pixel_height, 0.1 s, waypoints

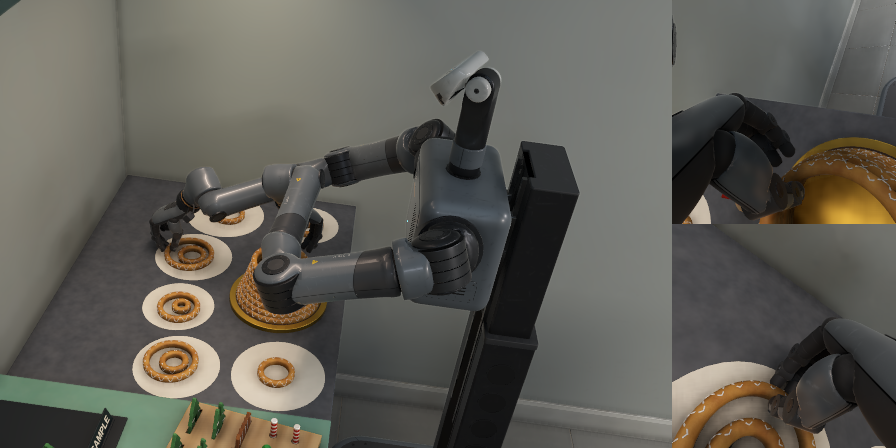R -305 1215 1592, 7 100 -2, -96 7 26, 6, tips 17 35 123, 24 58 125, 6 58 124, -13 40 65. L 35 1108 1488, -11 99 -11, -69 -16 -70, 26, tips 17 -25 123, 25 -67 124, 6 -67 124, -13 -41 65. Base. Camera 1233, 6 57 82, 99 -11 0

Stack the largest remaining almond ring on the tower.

R168245015500499499494t504528488i499485494m500487493r500500499 L300246126500500500499t500499500i500501500m500501500r500500501 B500500500
